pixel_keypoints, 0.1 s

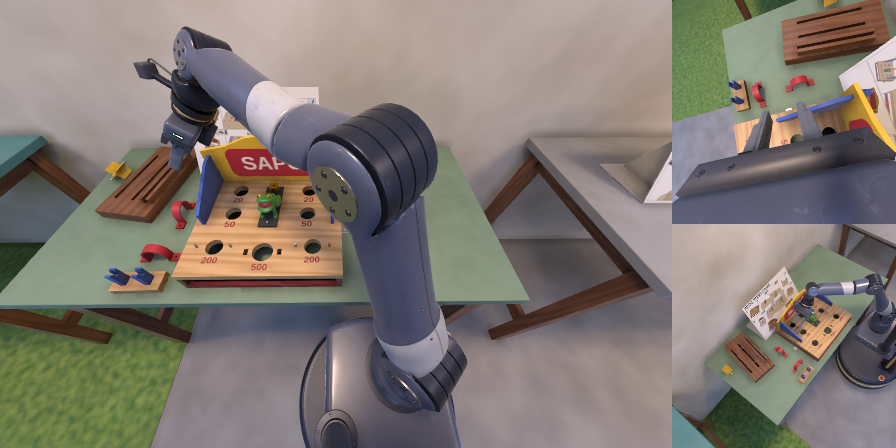R -341 -146 488, -62 48 62, -2 -80 60, 37. Base. Head 0 53. Camera 561, 0 -60 -80

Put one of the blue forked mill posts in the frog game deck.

R337376515321449509334420516 B500500500
